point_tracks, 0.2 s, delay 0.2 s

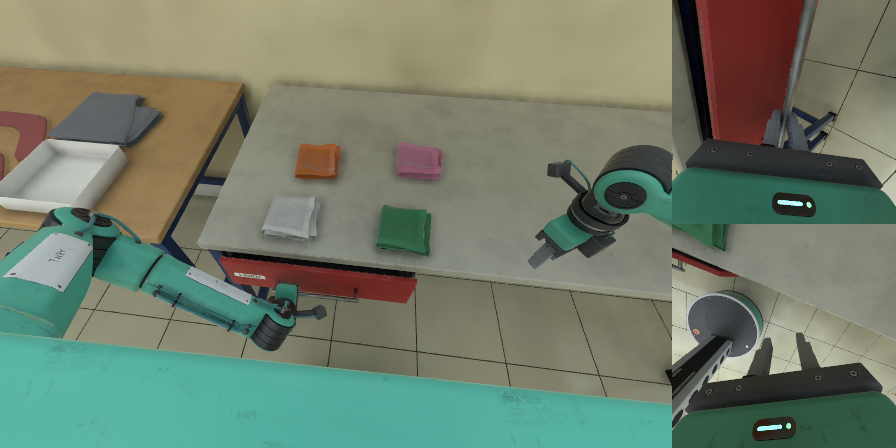R 395 62 565, 0 58 81, 91 -34 24, 35. L -113 190 823, 9 -11 99, -9 99 12, 12. Base. Head 6 54. Camera 1470, 0 -58 -81
0: (587.3, 218.2, 0.468)
1: (533.1, 261.4, 0.559)
2: (554.8, 250.7, 0.572)
10: (282.7, 309.3, 0.705)
11: (293.6, 297.6, 0.825)
12: (294.4, 286.5, 0.822)
base: (0.000, 0.000, 0.000)
head: (0.098, 0.947)

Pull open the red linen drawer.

0: (587.3, 218.5, 0.467)
1: (533.1, 261.6, 0.558)
2: (554.8, 250.9, 0.572)
10: (280.0, 321.3, 0.687)
11: (291.5, 306.9, 0.807)
12: (292.1, 297.7, 0.805)
